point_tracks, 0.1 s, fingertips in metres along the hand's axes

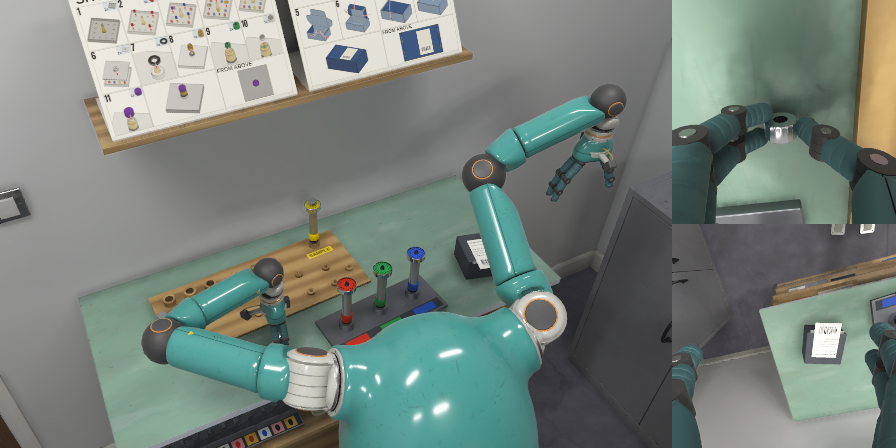R 576 -86 1541, 1 74 67, -96 18 -19, 126, tips 0 -75 146, 12 74 147, -12 74 147. L -152 289 1699, 3 74 67, -32 -63 71, 19, tips 0 17 145, 12 -17 146, -12 -20 147. Base. Camera 1376, -1 -74 -67
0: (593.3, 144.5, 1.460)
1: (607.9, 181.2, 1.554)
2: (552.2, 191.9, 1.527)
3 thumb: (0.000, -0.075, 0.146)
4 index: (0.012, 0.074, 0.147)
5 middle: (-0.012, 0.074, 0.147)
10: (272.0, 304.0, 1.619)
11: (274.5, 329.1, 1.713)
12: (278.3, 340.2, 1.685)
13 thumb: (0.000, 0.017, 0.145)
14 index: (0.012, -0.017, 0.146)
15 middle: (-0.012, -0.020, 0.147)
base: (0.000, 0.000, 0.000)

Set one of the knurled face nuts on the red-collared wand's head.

0: (593.3, 144.5, 1.460)
1: (607.9, 181.2, 1.554)
2: (552.3, 191.9, 1.527)
10: (266.1, 303.4, 1.616)
11: (274.8, 330.2, 1.705)
12: (277.1, 336.8, 1.688)
13 thumb: (0.000, 0.011, 0.143)
14 index: (0.012, -0.014, 0.145)
15 middle: (-0.012, -0.010, 0.145)
